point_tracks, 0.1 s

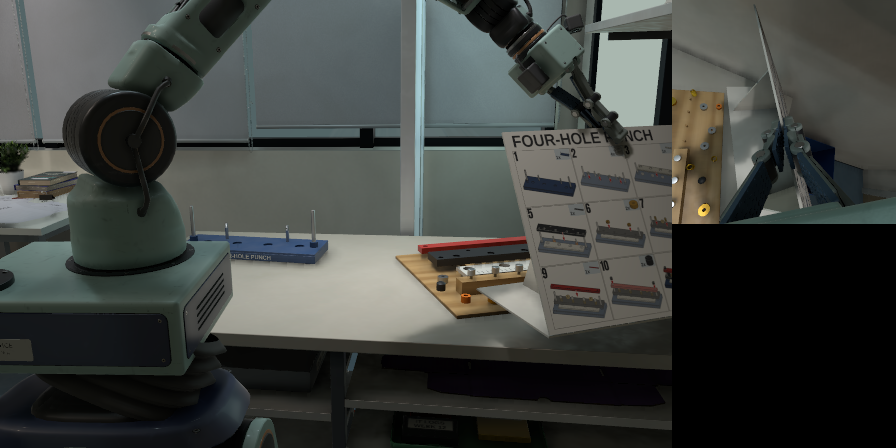R 434 -145 965, 68 73 -3, 26 -28 -92, 2. Base. Camera 439, -2 -97 -25
0: (557.9, 76.0, 0.970)
1: (605.6, 134.2, 0.976)
2: (615.2, 128.2, 0.955)
base: (0.000, 0.000, 0.000)

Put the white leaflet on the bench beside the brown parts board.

0: (564.6, 93.9, 0.972)
1: (613.1, 151.1, 0.977)
2: (621.8, 146.1, 0.959)
